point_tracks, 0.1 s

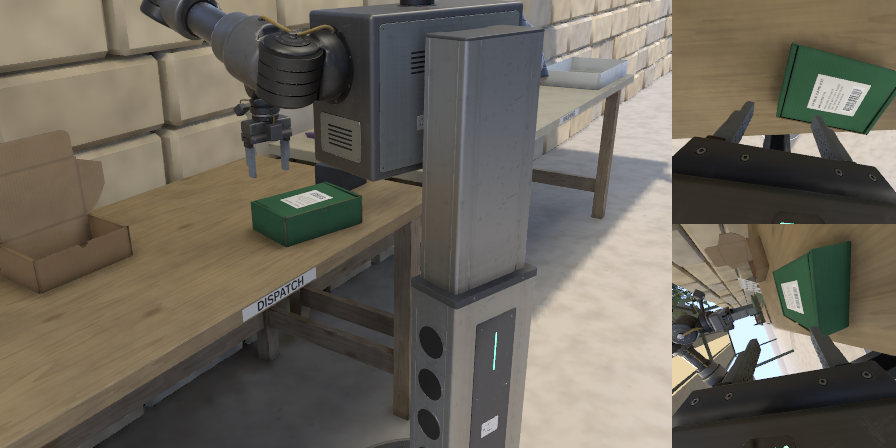R 76 -187 1742, -74 55 -39, 30 79 54, 70. L -159 -132 1577, 3 93 37, 79 -25 55, 80. Base. Camera 645, -3 -93 -37
0: (395.7, 129.6, 1.789)
1: (359.0, 137.5, 1.718)
2: (368.5, 166.3, 1.766)
10: (264.8, 118.0, 1.532)
11: (285.7, 163.5, 1.604)
12: (249.9, 171.9, 1.549)
base: (0.000, 0.000, 0.000)

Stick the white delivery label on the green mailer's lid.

done
